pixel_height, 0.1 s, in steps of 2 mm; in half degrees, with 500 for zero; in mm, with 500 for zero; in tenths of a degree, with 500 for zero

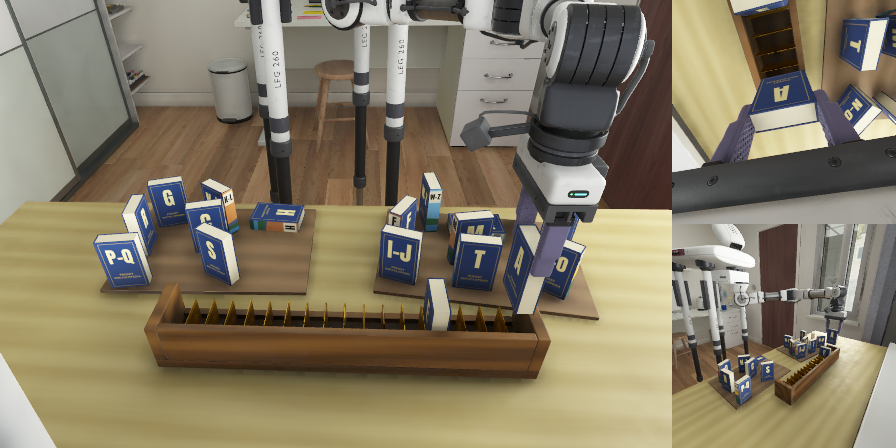R 221 336 413, 0 100 0, 3 0 100, 60. Base. Camera 1259, -1 59 81, 100 2 0

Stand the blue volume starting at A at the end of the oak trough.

R535253457500501500494 B500500500
